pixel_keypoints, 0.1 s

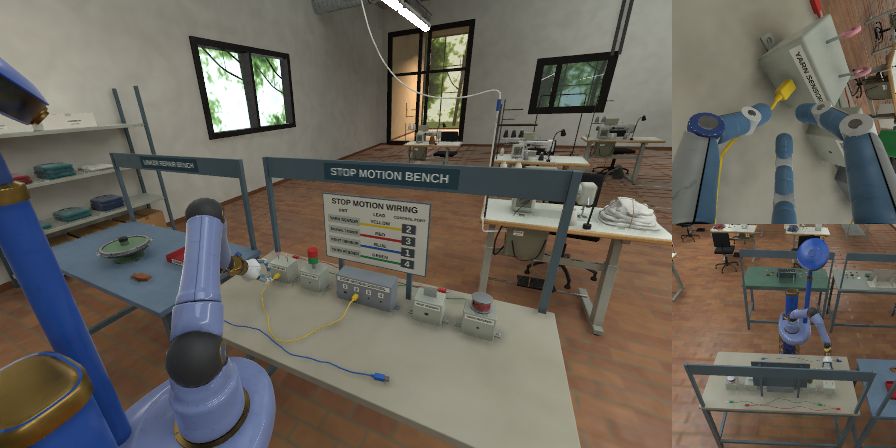R -295 214 1273, 41 30 86, 89 -35 -30, 27, tips 0 -22 147, 18 10 146, -19 11 146. Base. Camera 1604, -5 -93 -37

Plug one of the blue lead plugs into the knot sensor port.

R411564493424576493436571489t500498500i503502500m498501500 B500500500
